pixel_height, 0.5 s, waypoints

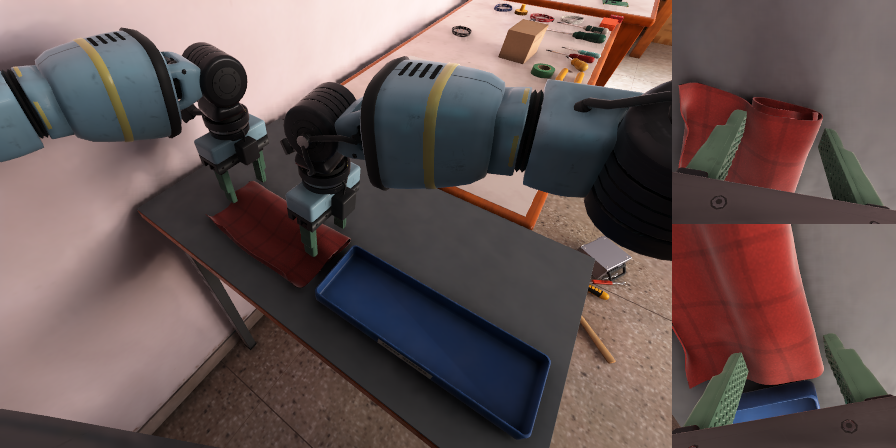R -17 409 320, -1 100 -1, 62 1 78, 66. L -173 408 440, 0 100 -1, 62 1 79, 63. Base. Head 8 50. Camera 443, 0 77 64, 100 0 0

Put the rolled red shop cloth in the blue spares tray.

R326240014500500500495 L247192015500500500497
